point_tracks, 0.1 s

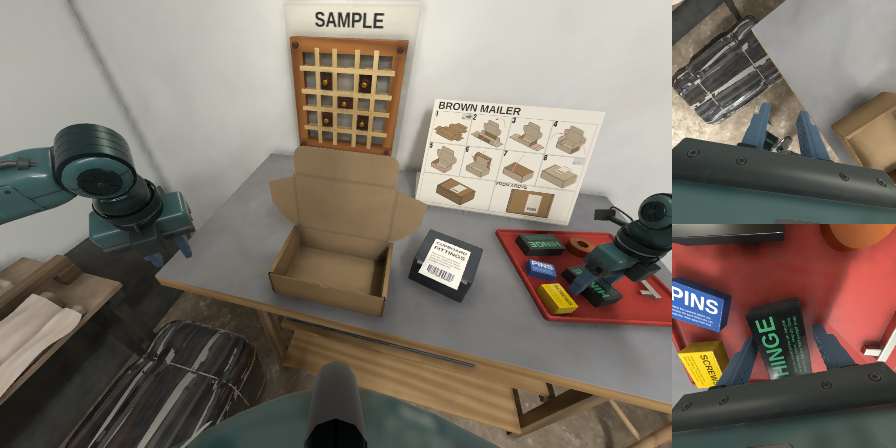R 557 134 572, 0 74 68, 98 -14 16, 70. L -281 52 449, -13 57 81, 89 -30 35, 34. Base. Head 0 42. Camera 1351, 0 -74 -67
0: (632.0, 247.4, 0.491)
1: (572.5, 288.1, 0.565)
2: (606.5, 280.6, 0.579)
10: (136.6, 211.1, 0.351)
11: (188.1, 248.1, 0.458)
12: (153.1, 258.9, 0.439)
base: (0.000, 0.000, 0.000)
head: (-0.001, 0.735)

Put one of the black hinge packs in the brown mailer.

0: (630.4, 248.8, 0.493)
1: (571.3, 289.1, 0.567)
2: (605.2, 281.5, 0.582)
10: (136.7, 211.1, 0.351)
11: (188.1, 248.1, 0.458)
12: (153.1, 259.0, 0.439)
